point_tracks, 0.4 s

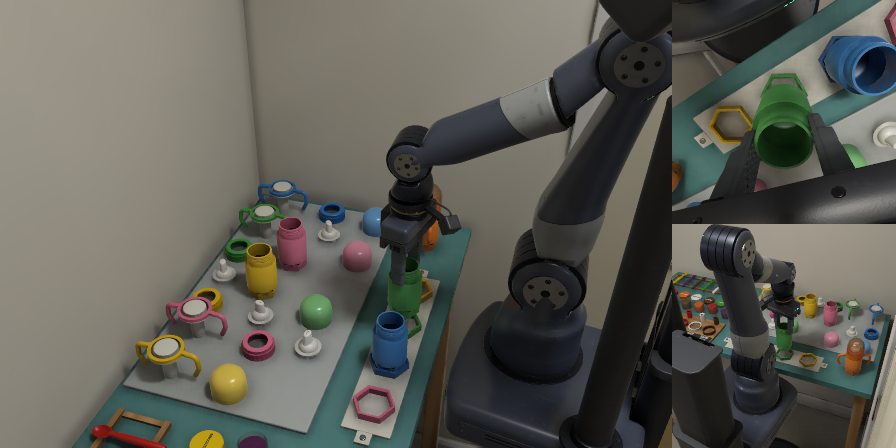R 119 76 1177, 1 82 58, -54 49 -69, 45. Base. Camera 883, -1 -82 -58
0: (408.8, 209.5, 1.108)
1: (413.8, 258.1, 1.199)
2: (396.0, 278.6, 1.155)
base: (0.000, 0.000, 0.000)

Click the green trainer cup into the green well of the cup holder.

0: (408.0, 220.7, 1.121)
1: (412.2, 269.0, 1.210)
2: (396.2, 287.4, 1.170)
